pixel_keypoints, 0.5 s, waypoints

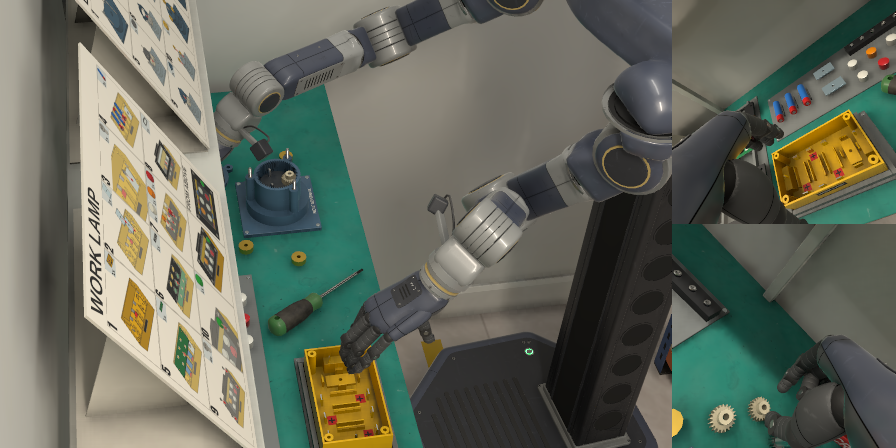R -232 -31 1888, -3 71 70, -93 25 -29, 11, tips 15 28 124, 15 65 125, 6 44 74, -10 40 66, -21 39 60. L 72 167 1552, -3 71 70, 96 -17 21, 96, tips 15 12 123, 21 -106 124, 4 -106 125, -13 -107 122, -28 -104 102. Base. Camera 2146, 3 -71 -70

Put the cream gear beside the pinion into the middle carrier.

R359414512374489512354497511t500499500i500500500m500500501r500499499l500500500 L557591500 B500500500
